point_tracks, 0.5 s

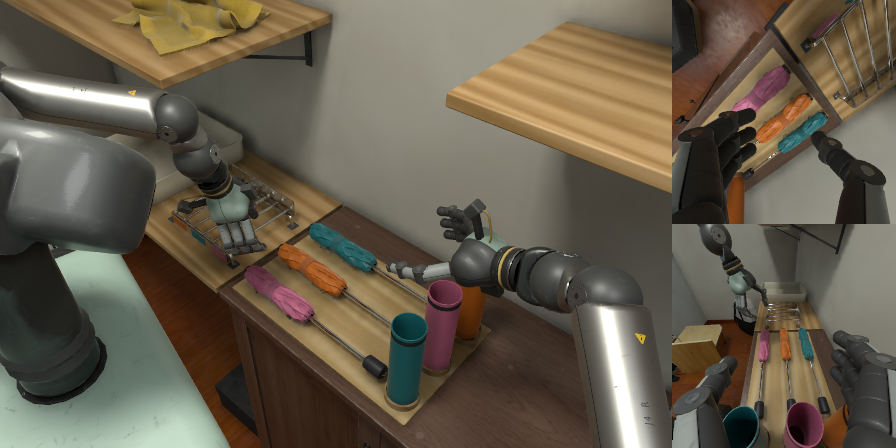R 139 33 854, -61 -17 77, 72 -53 46, 109, tips 0 -64 145, 23 63 146, 0 63 146, -23 63 146. L -169 11 1083, 26 53 81, -2 -83 56, 63, tips 0 41 145, 23 -40 146, 0 -40 146, -23 -40 146. Base. Camera 901, -2 -76 -65
0: (486.1, 260.9, 0.762)
1: (395.7, 267.1, 0.825)
2: (448.5, 222.3, 0.884)
3: (0.000, -0.064, 0.145)
4: (0.023, 0.063, 0.146)
5: (0.000, 0.063, 0.146)
6: (-0.023, 0.063, 0.146)
10: (224.8, 194.1, 0.986)
11: (251.6, 211.6, 1.106)
12: (249.0, 246.4, 1.060)
13: (0.000, 0.041, 0.145)
14: (0.023, -0.040, 0.146)
15: (0.000, -0.040, 0.146)
16: (-0.023, -0.040, 0.146)
base: (0.000, 0.000, 0.000)

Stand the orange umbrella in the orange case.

0: (483.0, 259.0, 0.762)
1: (399.1, 267.8, 0.842)
2: (458.0, 226.6, 0.890)
3: (0.000, -0.065, 0.145)
10: (228.8, 206.9, 1.025)
11: (246.1, 228.7, 1.145)
12: (269.5, 249.8, 1.092)
13: (0.000, 0.043, 0.145)
14: (0.023, -0.042, 0.146)
15: (0.000, -0.042, 0.146)
16: (-0.023, -0.042, 0.146)
